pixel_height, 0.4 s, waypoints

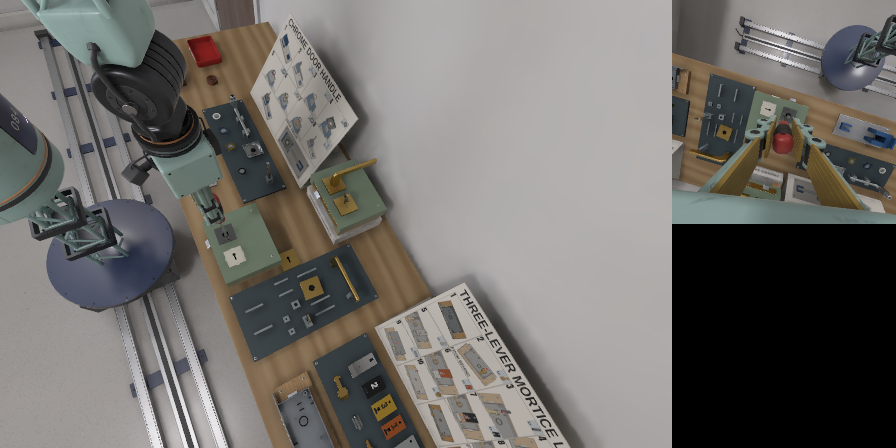R -184 653 301, 2 100 -4, -59 5 81, 30. Base. Camera 891, 13 91 40, 99 -14 0

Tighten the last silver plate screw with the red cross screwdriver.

R211209238494398505470 B500500500
